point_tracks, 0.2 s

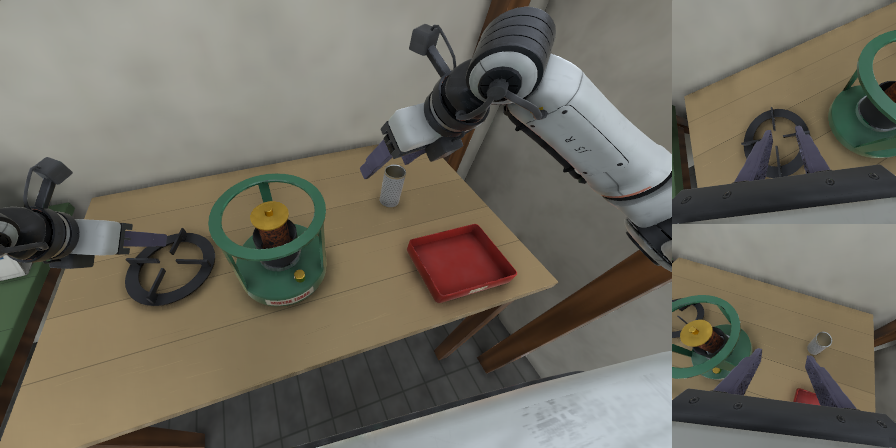R 95 -112 499, -26 16 95, 89 -35 30, 80. L -372 30 531, 3 9 100, 100 5 -3, 42. Base. Head -13 50. Camera 585, 0 -64 -77
0: (423.7, 130.7, 0.385)
1: (363.5, 170.5, 0.484)
2: (408.5, 155.0, 0.514)
10: (88.4, 235.9, 0.412)
11: (161.2, 239.2, 0.530)
12: (130.2, 237.6, 0.532)
base: (0.000, 0.000, 0.000)
head: (-0.223, 0.873)

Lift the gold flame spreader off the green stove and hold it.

0: (423.7, 130.7, 0.385)
1: (363.5, 170.5, 0.484)
2: (408.5, 154.9, 0.514)
10: (82.6, 214.5, 0.379)
11: (162.4, 223.7, 0.497)
12: (129.9, 221.5, 0.500)
head: (-0.221, 0.871)
